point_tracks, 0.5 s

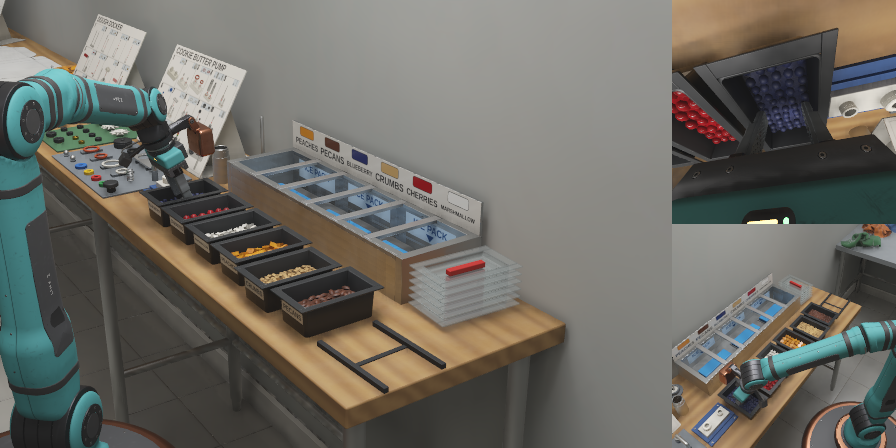R -353 -72 2081, 29 80 53, -56 -31 77, 48. Camera 782, -1 -92 -38
0: (160.9, 147.9, 2.017)
1: (187.6, 196.1, 2.054)
2: (175.0, 187.6, 2.107)

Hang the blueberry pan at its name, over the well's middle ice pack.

0: (161.0, 149.1, 2.019)
1: (189.2, 198.3, 2.050)
2: (173.6, 187.8, 2.115)
